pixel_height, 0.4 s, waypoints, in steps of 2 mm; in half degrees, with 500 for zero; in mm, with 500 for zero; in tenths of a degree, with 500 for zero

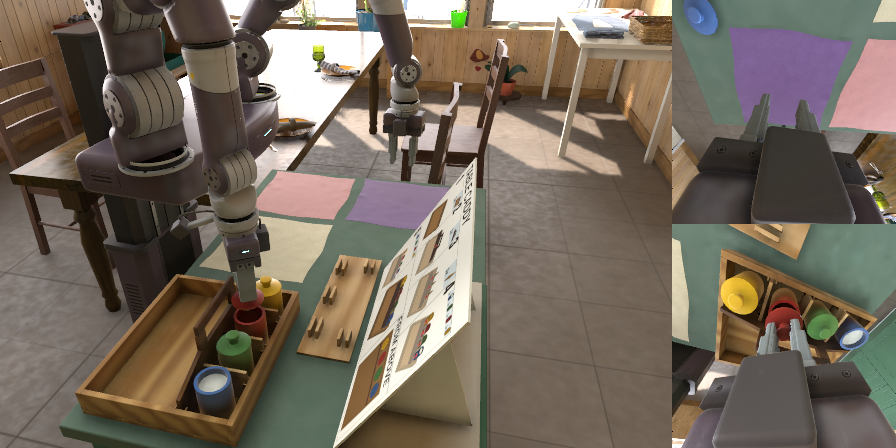R -165 545 688, 0 100 0, 31 0 -95, 20. L 158 534 1191, 1 100 0, -93 1 36, 39. Base. Camera 1538, -1 52 85, 100 2 0

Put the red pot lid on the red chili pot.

R246293491500500500493 L402158502500500500500 B500500500
